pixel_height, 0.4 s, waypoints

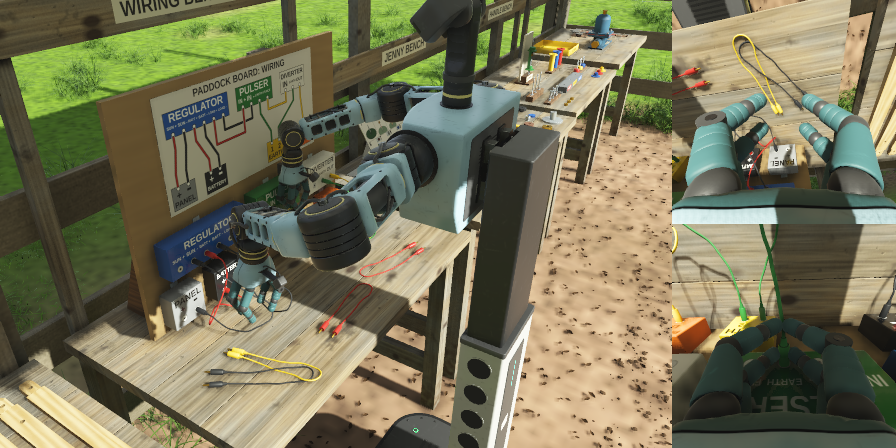R -138 785 1504, -1 100 1, -57 0 -82, 0, tips 19 -9 129, 19 6 129, -19 11 130, -19 -11 130. L -184 755 975, -5 100 5, -70 0 -72, 35, tips 19 26 131, 19 -26 131, -19 -26 131, -19 26 131. Base. Camera 992, -1 49 87, 100 2 0

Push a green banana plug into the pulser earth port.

R295203213500500500518t500490502i500513502m500507501r500493501 L250310217500500500501t500500500i500500500m500500500r500500500 B501500500
